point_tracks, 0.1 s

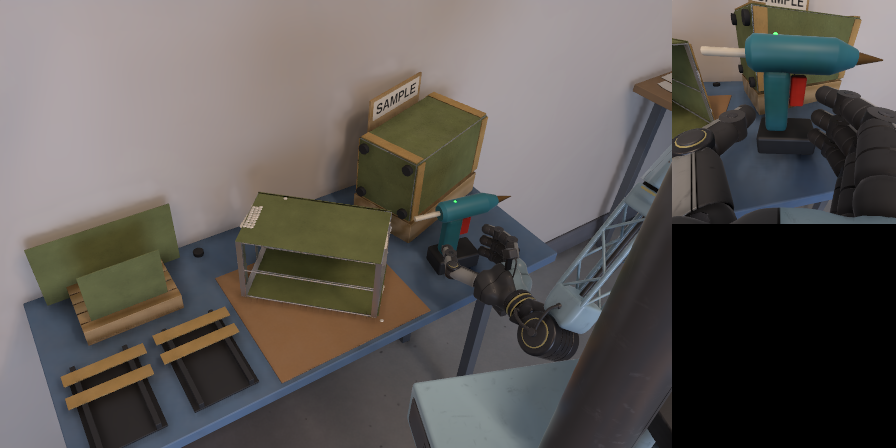R 287 51 1309, -35 -55 76, 94 -21 28, 69, tips 0 -47 176, 30 45 178, 0 45 178, -30 45 178. Base. Camera 986, 3 -76 -65
0: (498.9, 281.7, 1.218)
1: (449.9, 251.4, 1.297)
2: (486.0, 242.3, 1.322)
3: (0.000, -0.047, 0.176)
4: (0.030, 0.045, 0.178)
5: (0.000, 0.045, 0.178)
6: (-0.030, 0.045, 0.178)
base: (0.000, 0.000, 0.000)

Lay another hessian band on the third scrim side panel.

0: (490.2, 272.1, 1.242)
1: (443.0, 242.7, 1.321)
2: (478.6, 234.2, 1.345)
